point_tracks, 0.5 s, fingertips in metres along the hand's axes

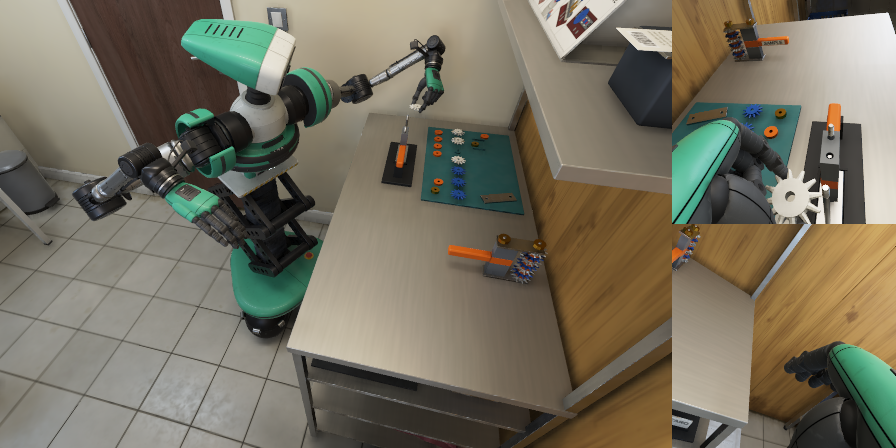R -247 20 773, 29 76 58, 83 10 -54, 96, tips 15 -12 123, 21 106 124, 4 106 125, -13 107 122, -28 104 102. L 307 -441 1302, -40 74 55, -29 -67 68, 28, tips 15 -14 124, 15 -72 125, 6 -44 66, -10 -42 58, -21 -41 53. Base. Camera 815, -1 -70 -71
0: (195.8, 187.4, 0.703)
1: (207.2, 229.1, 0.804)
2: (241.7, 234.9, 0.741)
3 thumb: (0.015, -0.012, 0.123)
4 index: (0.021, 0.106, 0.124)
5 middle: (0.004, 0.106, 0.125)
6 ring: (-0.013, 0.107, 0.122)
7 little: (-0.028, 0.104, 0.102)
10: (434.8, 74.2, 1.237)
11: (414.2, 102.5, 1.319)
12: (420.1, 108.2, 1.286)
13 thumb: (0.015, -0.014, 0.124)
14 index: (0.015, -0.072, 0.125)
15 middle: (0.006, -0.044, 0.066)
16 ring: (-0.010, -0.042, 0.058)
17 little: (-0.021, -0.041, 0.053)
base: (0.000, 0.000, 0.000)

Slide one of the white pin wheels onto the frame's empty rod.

0: (195.7, 187.4, 0.704)
1: (207.1, 229.1, 0.804)
2: (241.7, 234.9, 0.741)
10: (425.4, 79.0, 1.226)
11: (406.9, 108.0, 1.308)
12: (410.8, 112.2, 1.286)
13 thumb: (0.016, -0.023, 0.123)
14 index: (0.016, -0.064, 0.124)
16 ring: (-0.010, -0.041, 0.059)
17 little: (-0.021, -0.041, 0.054)
